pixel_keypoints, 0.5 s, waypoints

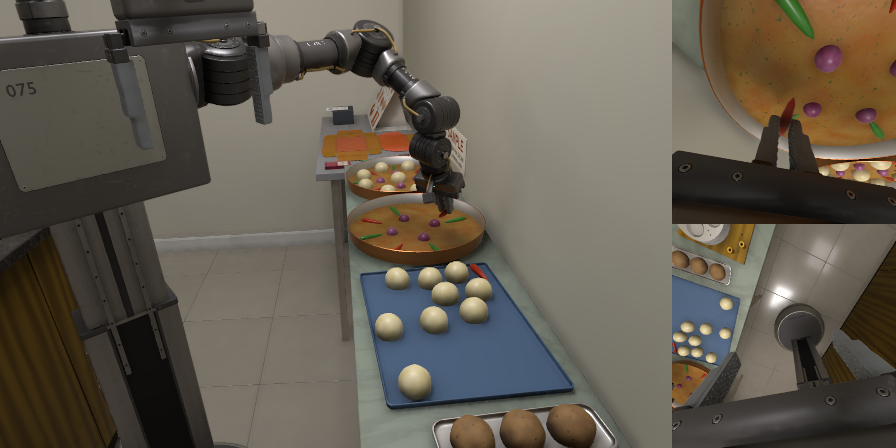R -124 -98 436, 6 90 43, -80 30 -51, 110. L 286 -43 1181, 34 62 70, -78 -22 58, 13. Base. Camera 578, -6 -90 -43

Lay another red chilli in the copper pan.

R345141500 L587419620588461612596462619 B500500500
